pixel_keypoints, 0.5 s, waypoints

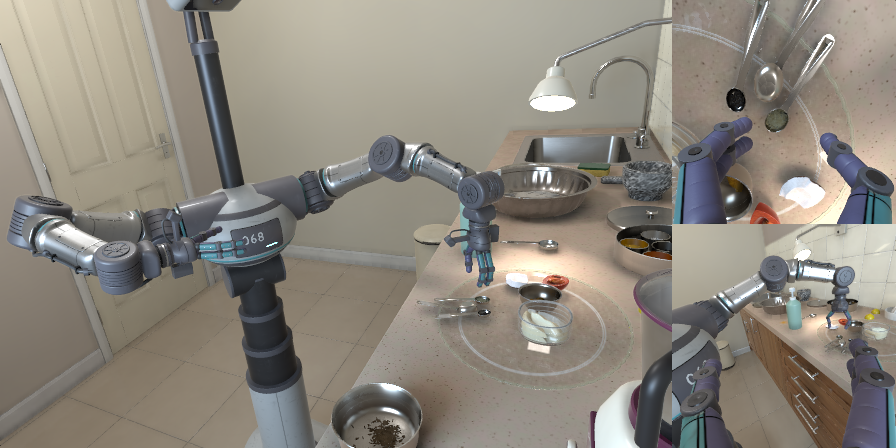R -182 24 764, 81 -24 53, 58 27 -77, 83, tips 0 -50 96, 8 49 97, -8 49 97. L 272 99 877, 6 93 36, -19 -34 92, 46, tips 0 31 96, 8 -27 97, -8 -27 97. Camera 509, -12 -92 -36

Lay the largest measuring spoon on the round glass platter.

R320549500 L631497486640574476625593501t500497500i500499500m500499500
